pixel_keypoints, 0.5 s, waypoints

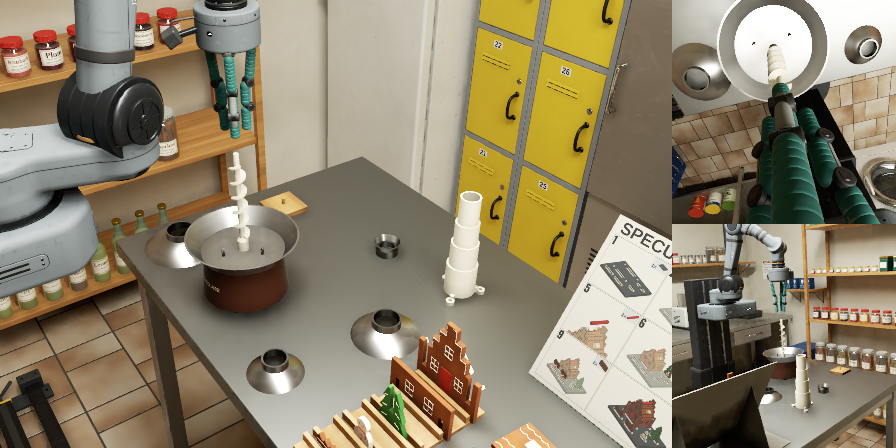R -167 -165 1174, -1 83 56, 91 24 -34, 26. Base. Camera 1748, 1 -83 -56

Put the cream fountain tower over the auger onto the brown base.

R395246499387346499412355499 B501408499
